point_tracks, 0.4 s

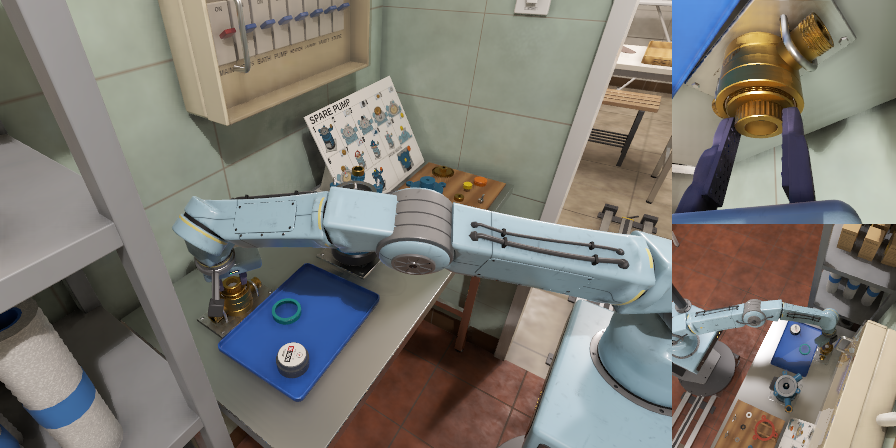R -223 119 779, -9 60 79, -92 25 -30, 34. Camera 625, -3 -81 -59
0: (212.6, 249.9, 0.684)
1: (235.5, 279.1, 0.787)
2: (207.9, 287.2, 0.771)

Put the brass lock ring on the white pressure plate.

0: (214.7, 249.8, 0.683)
1: (239.1, 278.1, 0.789)
2: (204.7, 289.7, 0.765)
